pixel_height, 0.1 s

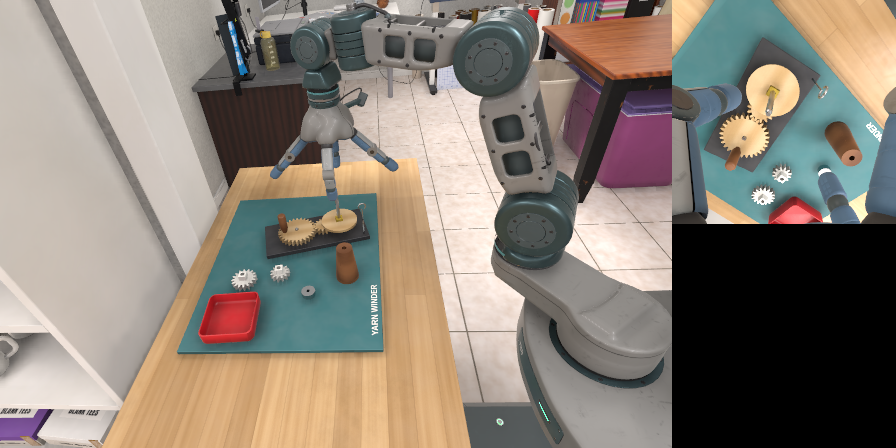R -50 431 701, 0 100 -1, -5 -1 -100, 106, tips 0 -62 158, 124 0 138, 0 62 158, -123 0 139. Base. Camera 607, -7 62 78, 99 10 0

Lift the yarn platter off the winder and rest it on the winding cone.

R333175163501500500486t500509499i498500502m500488499r502500502 B500500500
